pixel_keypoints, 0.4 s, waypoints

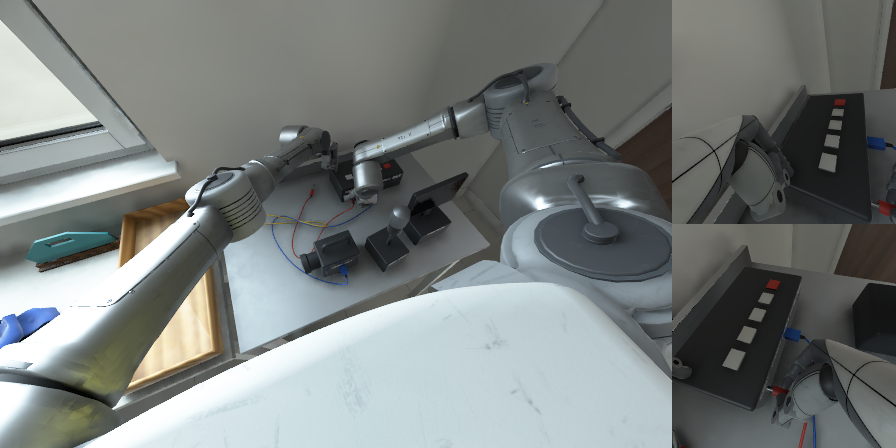R 57 -90 831, -57 21 80, 82 1 58, 0, tips 18 41 122, 19 64 123, 7 48 68, -11 47 60. L -4 -212 852, 26 57 78, -41 79 -44, 0, tips 23 -48 87, 19 -50 134, 7 -47 80, -11 -43 72. Base. Head -23 58. Camera 696, 0 -53 -85

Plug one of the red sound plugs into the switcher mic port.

R534440515510457513514458513t503521490i504481490m500500500r500500500 L489379507497422505499417505t500499501i497486504m500500500r500500501 B500500500
